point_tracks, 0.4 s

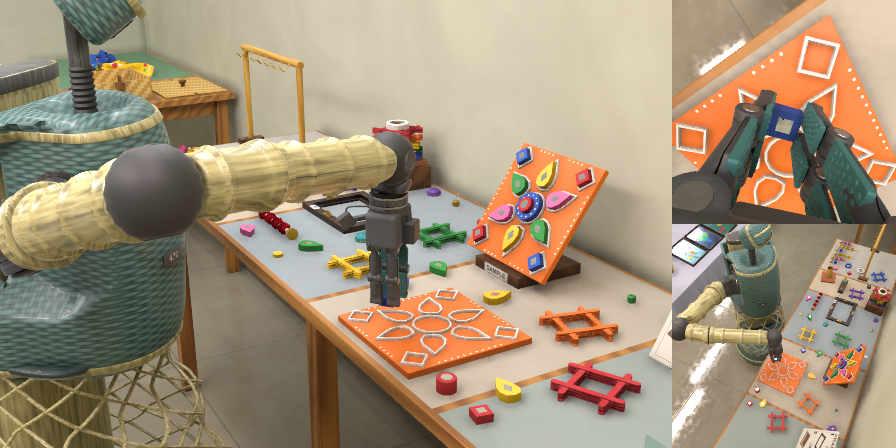R 89 112 1479, 2 94 35, 38 -33 86, 26. Base. Camera 1487, -3 -94 -34
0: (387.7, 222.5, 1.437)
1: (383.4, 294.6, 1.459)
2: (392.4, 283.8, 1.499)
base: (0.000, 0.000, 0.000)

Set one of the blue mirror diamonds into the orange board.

0: (412.9, 247.0, 1.357)
1: (409.9, 322.2, 1.381)
2: (415.7, 312.0, 1.415)
